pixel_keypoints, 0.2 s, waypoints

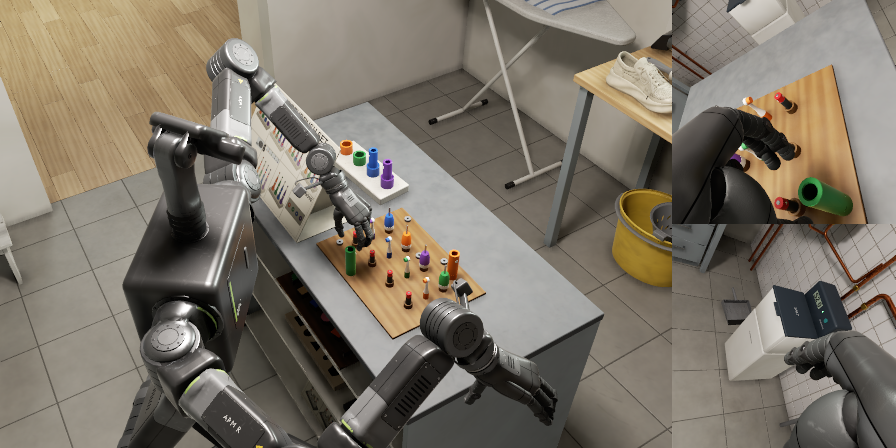R 276 286 1164, 3 74 68, 99 5 -10, 96, tips 15 -12 123, 21 106 124, 4 106 125, -13 107 122, -28 104 102. L 39 37 1824, 3 73 68, -75 -43 50, 50, tips 15 -14 125, 24 -80 126, 6 -79 125, -10 -40 66, -21 -39 59. Base. Camera 1398, -3 -73 -68

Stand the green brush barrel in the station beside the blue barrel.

R679695500633758500705767500 L512474502503517502524536502t499501500i500501500m500500500r500500500l500500500 B500500500
